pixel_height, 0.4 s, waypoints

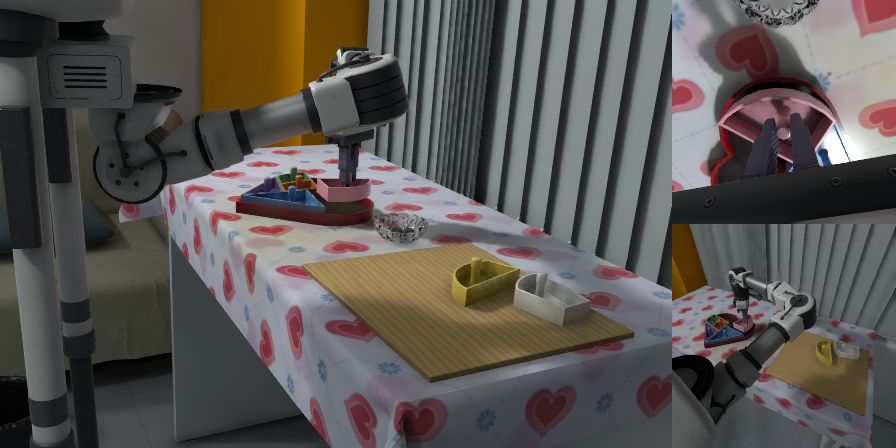R 40 363 1431, 0 100 0, -56 0 -83, 15. Base. Camera 456, 1 31 95, 100 -4 0

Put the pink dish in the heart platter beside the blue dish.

R347177090500500500492 B500500500
